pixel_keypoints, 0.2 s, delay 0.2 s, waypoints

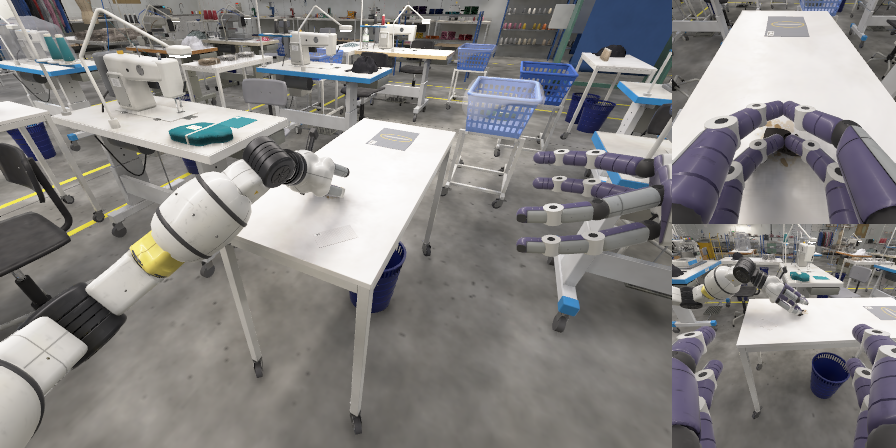R 379 -51 565, -80 -7 60, 54 -53 65, 202, tips 29 -117 235, 29 116 235, -29 116 235, -29 -116 235. L -10 -140 965, 41 -2 91, 88 28 -38, 0, tips 29 8 235, 29 -10 236, -29 -11 236, -29 14 235. Camera 1265, 0 -81 -59

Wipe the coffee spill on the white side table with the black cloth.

R789459501694506501706421501 L482415533501427529495425529t500470484i500546473m500544475r500456476
